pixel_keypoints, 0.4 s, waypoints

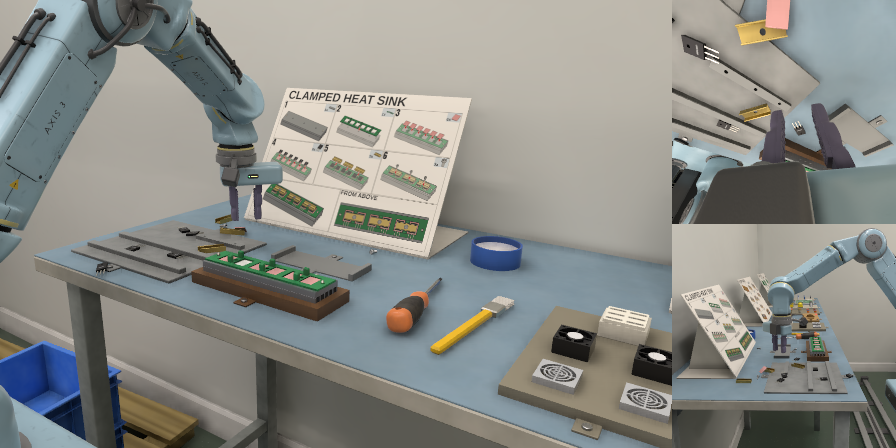R -173 -19 1031, -1 96 28, 96 -7 27, 28. Base. Camera 335, 2 -96 -28

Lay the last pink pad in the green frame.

R396382586386475591411475577 B500500500
